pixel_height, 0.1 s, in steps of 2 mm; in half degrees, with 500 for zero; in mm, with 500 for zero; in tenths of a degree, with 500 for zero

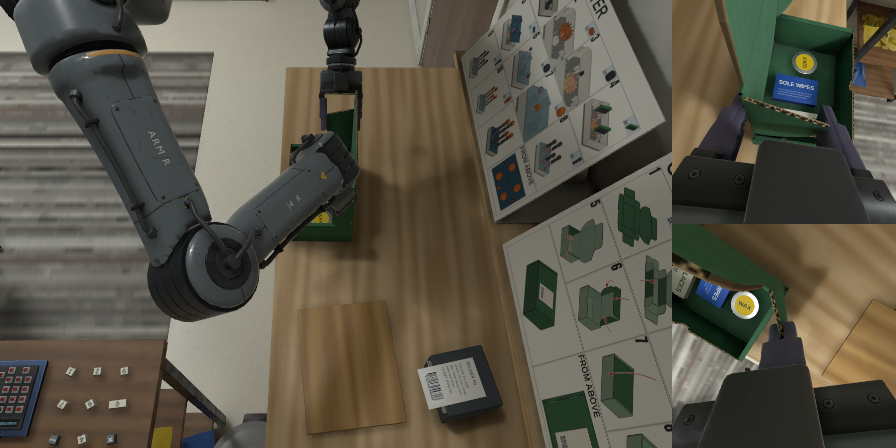R 16 859 548, 19 97 18, 69 0 -73, 2. L 22 885 790, 0 64 -76, -100 0 1, 69. Base. Camera 1831, 1 86 51, 100 -1 0

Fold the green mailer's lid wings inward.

R337206486500498500521 L339125473500500500490 B500500500
